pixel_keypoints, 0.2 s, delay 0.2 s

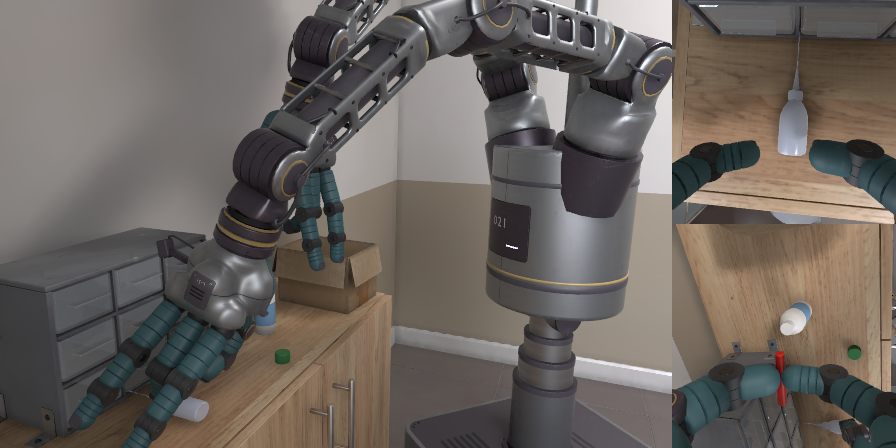R -121 4 1010, -27 90 33, 78 41 -48, 1, tips 0 -19 208, 37 133 228, 0 10 211, -37 141 225. L -210 236 752, -37 89 25, 35 -12 93, 46, tips 0 39 208, 37 -164 206, 0 -36 211, -37 -164 206. Camera 442, 0 -98 -21

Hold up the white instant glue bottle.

R456397511438479513444484517t500503498i500500500m500495497r500505496 L379645506368735508338765503t500499501i500500500m500500500r500500500
